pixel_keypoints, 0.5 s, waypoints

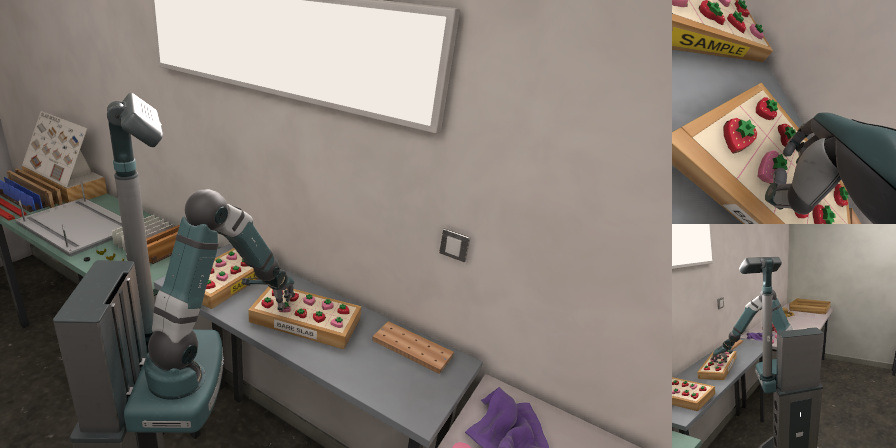R -165 270 1677, 8 91 41, 34 -41 85, 12, tips 17 28 105, 18 65 107, 7 45 63. Camera 1081, 6 -89 -46

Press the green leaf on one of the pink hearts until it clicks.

R446562491447614490453604495t501499501i499501500m500499510
